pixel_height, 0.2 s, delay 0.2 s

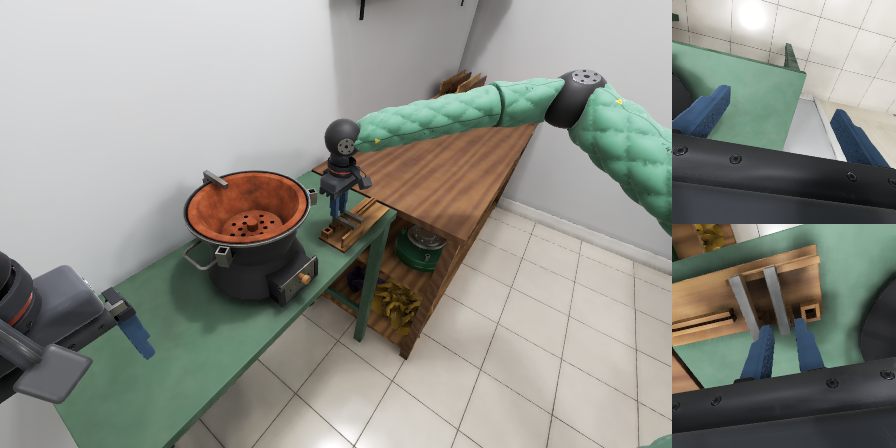R 34 511 645, 0 100 0, -60 0 -80, 24. L -220 312 104, 0 100 0, -60 0 -80, 110. Base. Camera 595, 4 66 75, 100 -6 0

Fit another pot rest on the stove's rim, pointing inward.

R337215061500499500476 L076394283500500500500 B500500500
